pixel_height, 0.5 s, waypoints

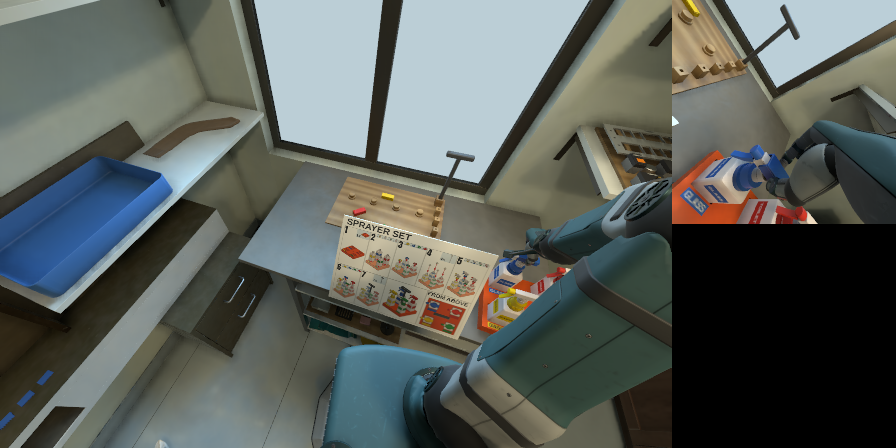R 551 621 362, 30 95 -10, 39 -2 92, 7, tips 16 32 124, 16 62 125, 7 45 63. Base. Camera 825, 0 79 61, 100 0 0

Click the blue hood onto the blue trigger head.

R525259189500500500493t504535483i507466482m500500500 B500500500
